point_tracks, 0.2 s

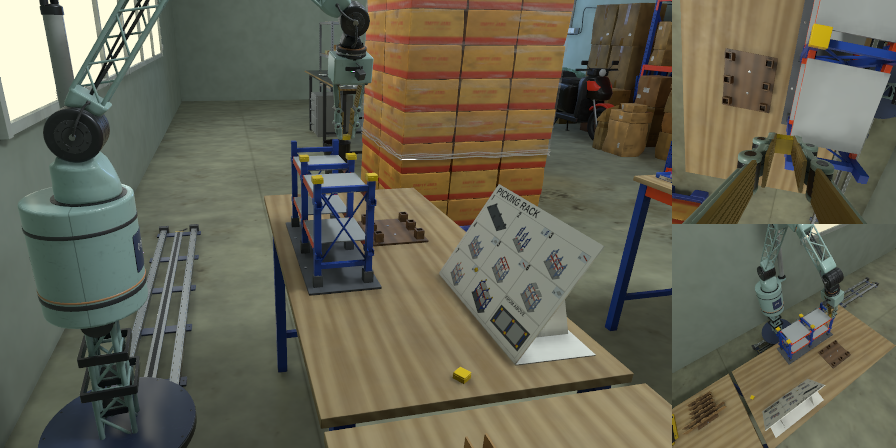R 32 -300 1599, -5 83 55, -97 10 -24, 26. Base. Camera 658, 1 -93 -37
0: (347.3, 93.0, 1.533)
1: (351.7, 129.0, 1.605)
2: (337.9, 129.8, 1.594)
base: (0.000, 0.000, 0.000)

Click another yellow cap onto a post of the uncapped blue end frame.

0: (341.2, 92.1, 1.559)
1: (344.0, 127.6, 1.631)
2: (333.5, 128.0, 1.623)
